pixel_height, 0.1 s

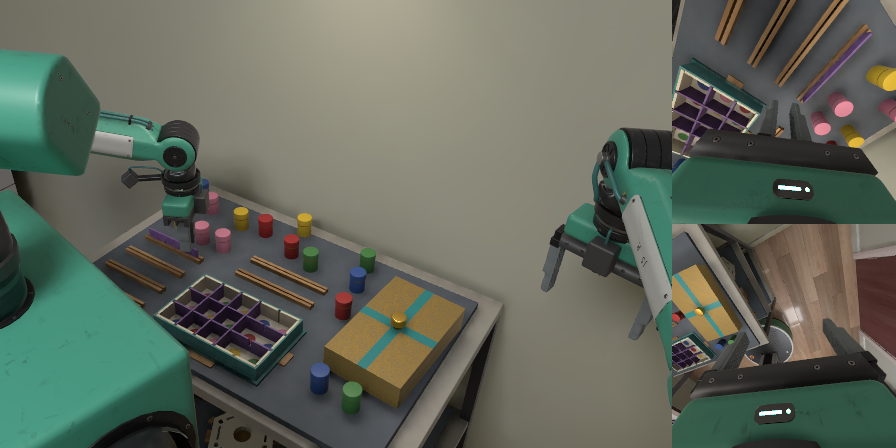R 355 542 611, 0 100 0, 72 0 -70, 110. L -248 763 996, 0 100 0, 7 0 100, 18. Base. Camera 858, 3 58 82, 100 -5 0

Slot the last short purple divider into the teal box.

L181232095501519500500 B500500500
